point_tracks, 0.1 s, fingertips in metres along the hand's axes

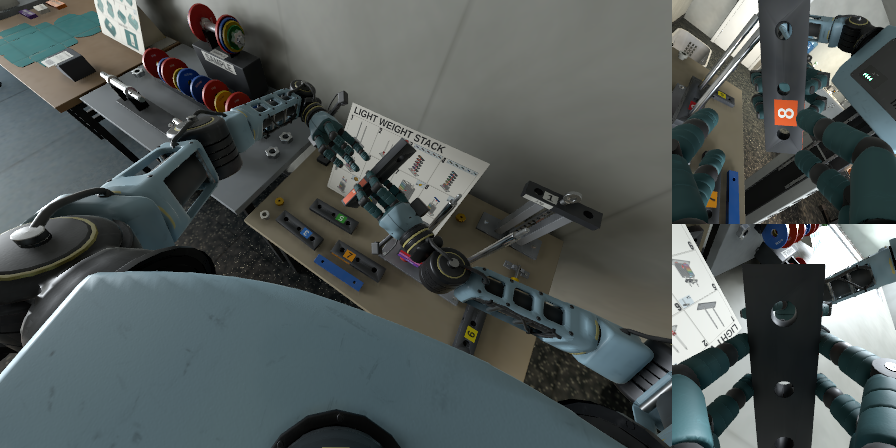R 79 -84 487, -48 -75 44, -64 -4 -77, 43, tips 19 -29 130, 19 30 131, -19 28 131, -19 -28 131. L 28 -153 518, 54 79 -31, -57 7 -82, 58, tips 19 17 131, 19 -57 131, -19 -57 131, -19 17 131. Base. Camera 712, 0 -44 -90
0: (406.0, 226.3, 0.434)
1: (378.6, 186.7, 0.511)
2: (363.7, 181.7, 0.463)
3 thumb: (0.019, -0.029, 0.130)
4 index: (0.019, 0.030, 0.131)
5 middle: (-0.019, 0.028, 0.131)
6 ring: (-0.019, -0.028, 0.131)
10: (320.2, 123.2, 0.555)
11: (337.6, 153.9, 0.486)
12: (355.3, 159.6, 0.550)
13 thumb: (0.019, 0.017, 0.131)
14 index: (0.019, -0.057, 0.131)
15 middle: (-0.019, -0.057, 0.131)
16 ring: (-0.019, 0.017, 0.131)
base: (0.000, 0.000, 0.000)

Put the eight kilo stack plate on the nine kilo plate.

0: (399.7, 234.5, 0.457)
1: (373.3, 193.0, 0.524)
2: (362.4, 190.5, 0.487)
3 thumb: (0.019, 0.003, 0.118)
4 index: (0.019, -0.017, 0.106)
5 middle: (-0.019, -0.017, 0.107)
6 ring: (-0.019, 0.017, 0.106)
10: (322.2, 126.7, 0.554)
11: (339.5, 156.6, 0.483)
12: (357.5, 162.7, 0.546)
14 index: (0.019, -0.058, 0.131)
15 middle: (-0.019, -0.058, 0.131)
